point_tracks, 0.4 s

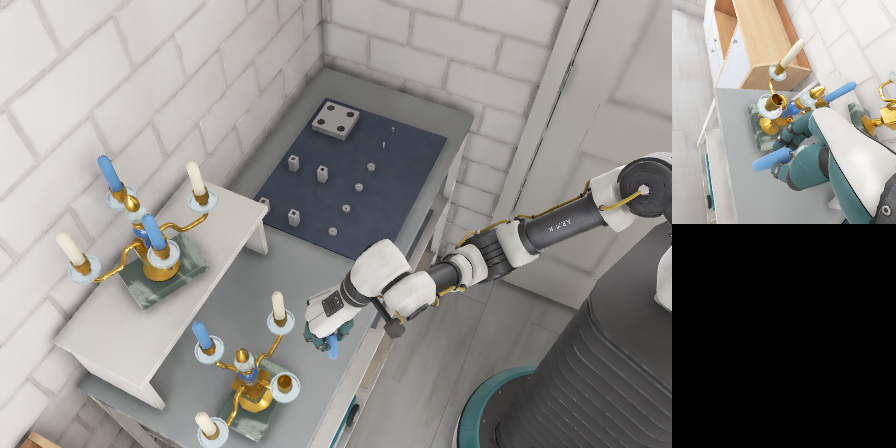R -8 218 1111, 4 54 84, -94 31 -15, 13, tips 14 32 125, 25 60 126, 6 60 125, -10 43 56, -22 41 51. Base. Camera 1272, -1 -58 -82
0: (327.3, 311.9, 1.010)
1: (338.7, 335.0, 1.114)
2: (322.6, 340.8, 1.109)
3: (0.014, 0.032, 0.125)
4: (0.025, 0.060, 0.126)
5: (0.006, 0.060, 0.125)
6: (-0.010, 0.043, 0.056)
7: (-0.022, 0.041, 0.051)
base: (0.000, 0.000, 0.000)

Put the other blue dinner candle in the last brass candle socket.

0: (315.8, 305.2, 0.972)
1: (325.1, 332.5, 1.073)
2: (314.5, 335.8, 1.070)
3: (0.017, 0.045, 0.121)
4: (0.022, 0.051, 0.123)
5: (0.006, 0.055, 0.123)
6: (-0.011, 0.042, 0.056)
7: (-0.021, 0.041, 0.051)
base: (0.000, 0.000, 0.001)
